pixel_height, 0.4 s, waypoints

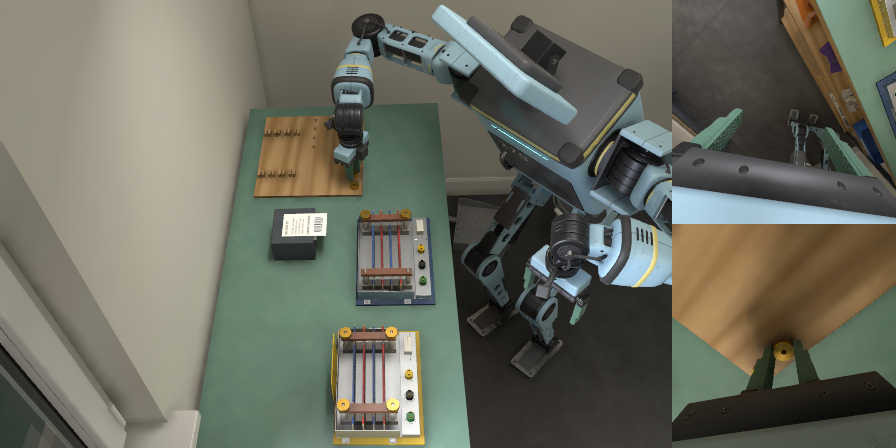R -51 1421 1409, 0 100 0, 53 0 85, 26. L 365 1244 828, 0 100 1, -65 0 76, 110. Base. Camera 1445, -5 76 65, 100 7 0

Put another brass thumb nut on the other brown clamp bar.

R352162066500499500474 L551299202 B500500500
